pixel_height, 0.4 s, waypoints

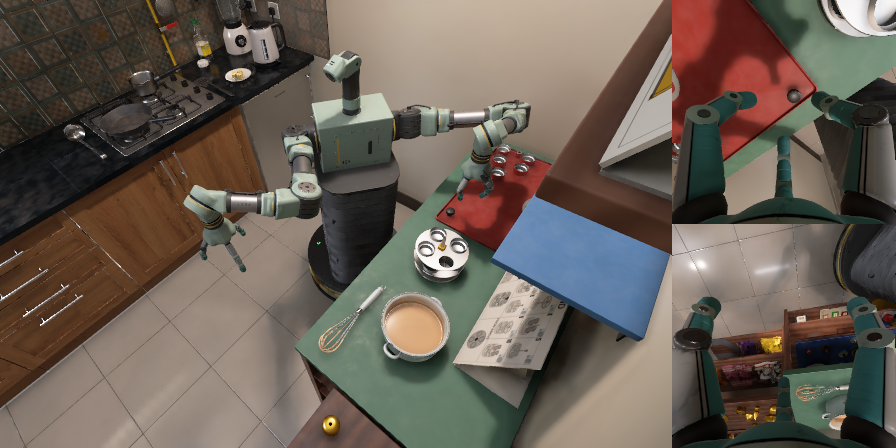R -396 880 625, 0 100 0, 99 0 17, 142, tips 0 -82 147, 71 41 147, -71 41 147. L 416 895 859, 0 100 0, -81 0 -59, 70, tips 0 43 146, 37 -22 147, -37 -22 146. Base. Camera 1069, -5 77 63, 100 6 0

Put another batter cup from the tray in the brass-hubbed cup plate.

R229251188 L488174129501489500501t500500500i500500500m500500500 B500500500
